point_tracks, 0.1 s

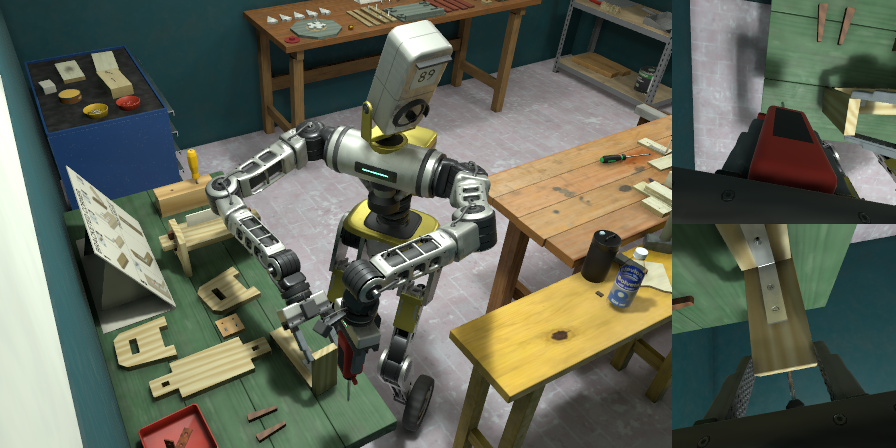R -31 282 1300, 42 90 -8, 83 -34 45, 59. L 30 268 1159, -9 80 60, -40 -58 71, 42. Base. Camera 1988, 1 -78 -63
0: (299.0, 299.7, 1.310)
1: (306.1, 356.4, 1.282)
2: (335.6, 340.9, 1.318)
10: (356.8, 314.6, 1.087)
11: (343.6, 345.5, 1.181)
12: (356.3, 368.5, 1.137)
base: (0.000, 0.000, 0.000)

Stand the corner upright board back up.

0: (299.0, 299.7, 1.310)
1: (301.7, 358.7, 1.277)
2: (339.8, 338.7, 1.323)
10: (356.9, 314.1, 1.087)
11: (344.6, 346.8, 1.177)
12: (355.3, 366.0, 1.140)
